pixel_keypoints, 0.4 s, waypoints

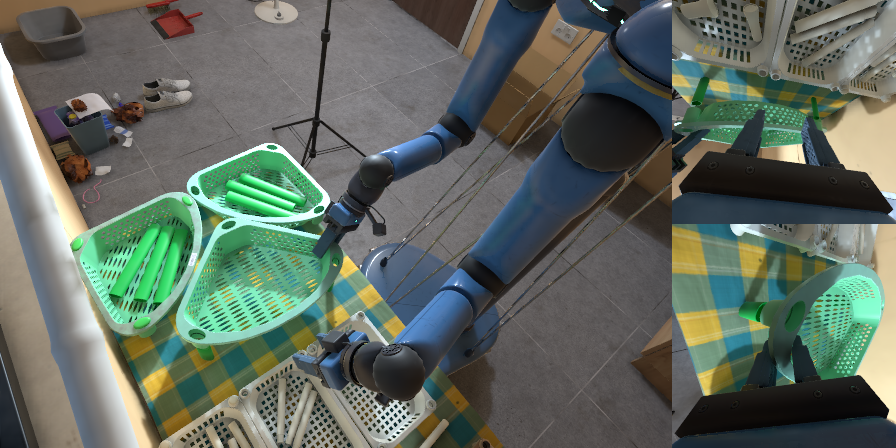R -31 62 949, -53 78 32, -44 7 -90, 25. L -45 239 760, -61 11 79, -68 44 -59, 52. Base. Camera 922, 13 -57 -81

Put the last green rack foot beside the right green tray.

R514478503488537490484538514 L516702500 B500500500
